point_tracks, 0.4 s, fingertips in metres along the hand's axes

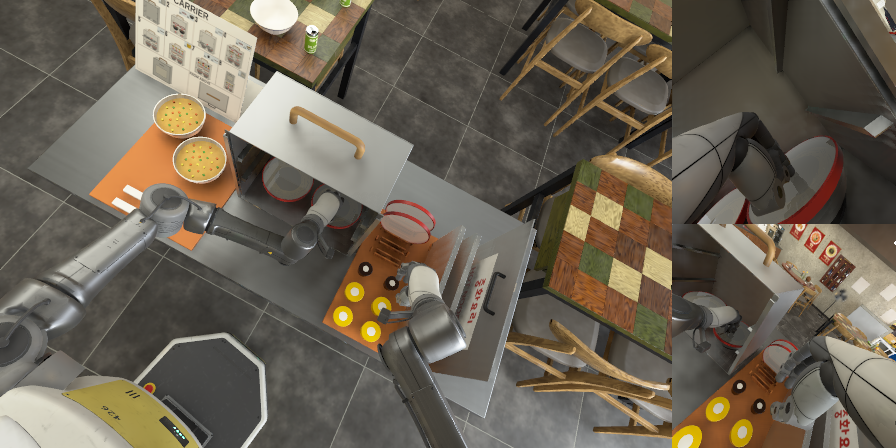R 155 149 802, -16 33 93, 29 -89 36, 28, tips 15 29 134, 26 73 135, 7 73 135, -11 44 71. L -1 -59 1078, 12 -11 99, -53 84 15, 0, tips 22 -47 87, 20 -43 131, 7 -47 80, -11 -44 71. Base. Camera 1077, 17 -33 -93
0: (420.8, 277.0, 0.690)
1: (398.3, 295.9, 0.793)
2: (402.7, 276.4, 0.811)
3 thumb: (0.015, 0.029, 0.134)
4 index: (0.026, 0.073, 0.135)
5 middle: (0.007, 0.073, 0.135)
6 ring: (-0.011, 0.044, 0.071)
10: (329.8, 206.8, 0.959)
11: (333.2, 207.2, 1.079)
12: (336.5, 201.9, 1.076)
13 thumb: (0.022, -0.047, 0.087)
14 index: (0.020, -0.043, 0.131)
15 middle: (0.007, -0.047, 0.080)
16 ring: (-0.011, -0.044, 0.071)
base: (0.000, 0.000, 0.000)

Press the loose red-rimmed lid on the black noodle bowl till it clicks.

0: (421.5, 275.8, 0.694)
1: (399.0, 294.9, 0.797)
2: (403.3, 275.6, 0.814)
4 index: (0.026, 0.073, 0.136)
10: (330.7, 205.3, 0.956)
11: (333.6, 206.0, 1.077)
12: (337.0, 200.6, 1.074)
13 thumb: (0.022, -0.048, 0.087)
14 index: (0.019, -0.050, 0.133)
16 ring: (-0.010, -0.043, 0.072)
